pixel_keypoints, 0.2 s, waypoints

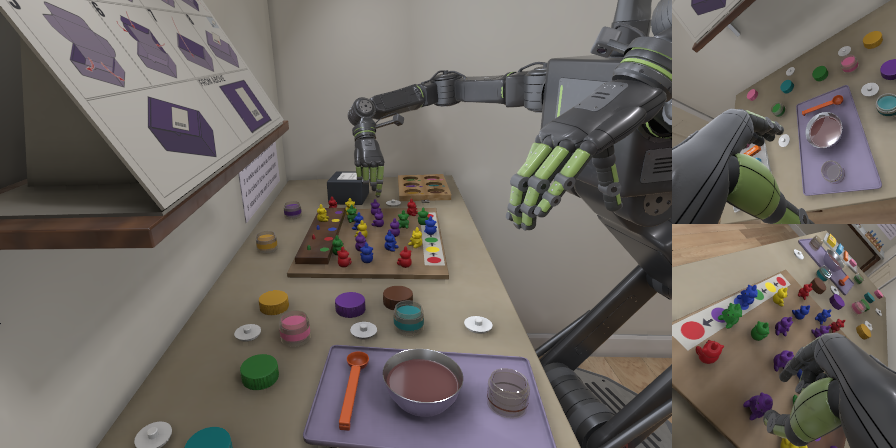R 110 -95 1230, 7 93 36, 10 36 -93, 22, tips 15 21 124, 15 73 126, 7 44 74, -10 40 66, -21 39 59. L 259 -19 507, 6 93 37, 99 -12 12, 96, tips 15 12 123, 21 -106 124, 4 -106 125, -13 -107 122, -28 -104 102. Base. Camera 458, -6 -93 -37

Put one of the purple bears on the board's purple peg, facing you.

R536391505537453502539458508t500503500i500497500m500500500r500500500l501500499 L741310500 B500500500
